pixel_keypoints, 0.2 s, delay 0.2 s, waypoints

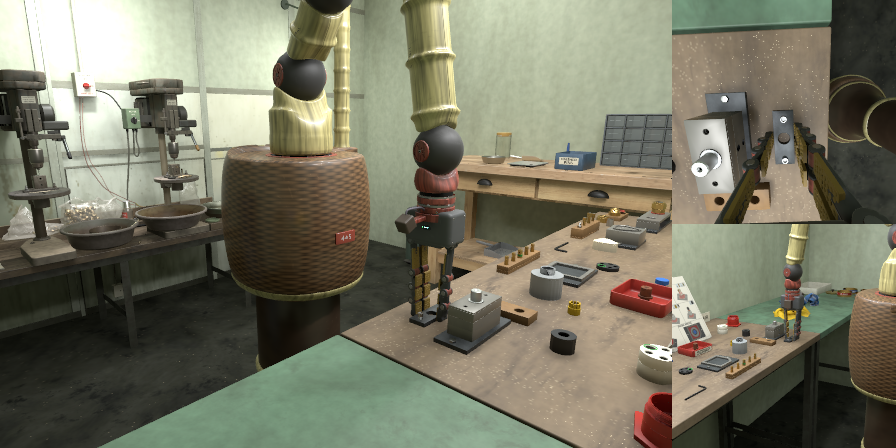R 171 148 802, 1 97 23, -70 -16 70, 32. Base. Camera 1174, -1 -97 -23

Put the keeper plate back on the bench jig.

R596521500604622503584613495 B500500500
